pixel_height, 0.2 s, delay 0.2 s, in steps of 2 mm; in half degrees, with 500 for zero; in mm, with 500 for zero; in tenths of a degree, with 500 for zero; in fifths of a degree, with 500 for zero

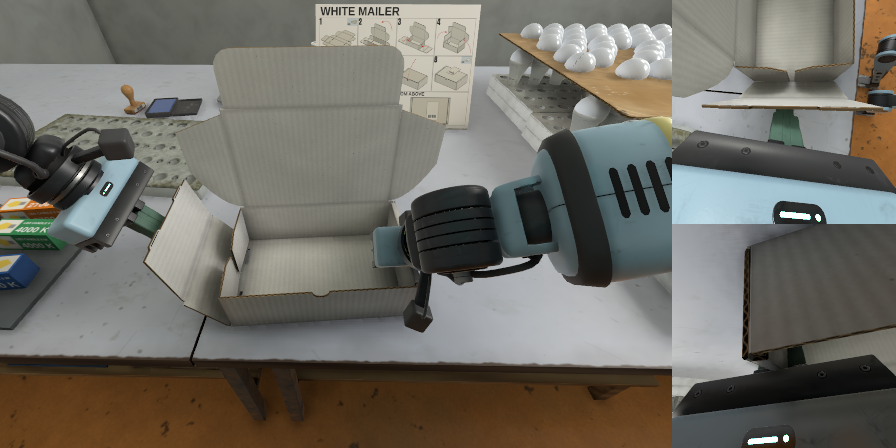R 99 370 314, -4 82 57, -100 -1 -6, 9. L -219 307 290, 52 84 15, -10 23 -97, 0. Base. Head 6 44. Camera 1151, 0 69 72, 100 0 0

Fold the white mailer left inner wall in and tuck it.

R397255388501500500491 L208232427516529520500 B500500500
